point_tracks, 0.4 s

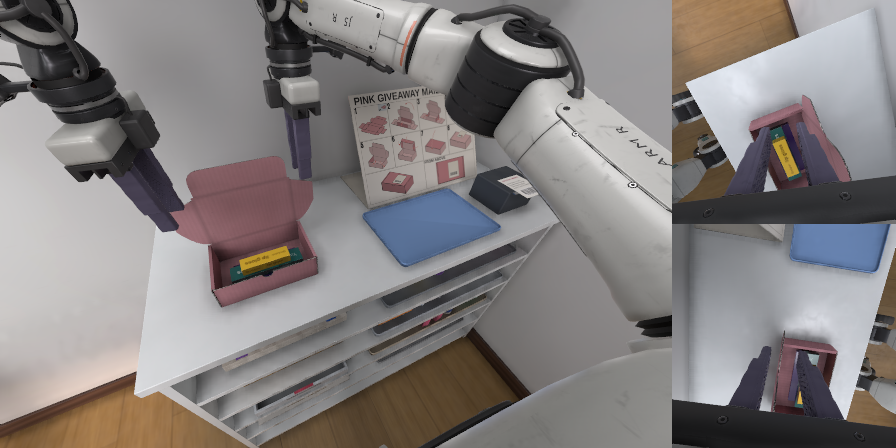R -70 -116 507, 0 74 67, 41 61 -68, 35. L -269 -16 406, 2 67 74, -20 -72 66, 35. Base. Head -22 42. Camera 450, 0 -74 -67
0: (293.8, 103.2, 0.426)
1: (296.4, 160.1, 0.525)
2: (304.9, 172.5, 0.488)
10: (120.8, 146.8, 0.317)
11: (173.4, 201.6, 0.424)
12: (165.4, 225.2, 0.388)
base: (0.000, 0.000, 0.000)
head: (-0.384, 0.734)

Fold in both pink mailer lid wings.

0: (293.7, 103.6, 0.427)
1: (296.3, 160.3, 0.526)
2: (304.8, 172.7, 0.489)
10: (134.9, 126.0, 0.357)
11: (172.2, 186.5, 0.456)
12: (170.8, 203.4, 0.419)
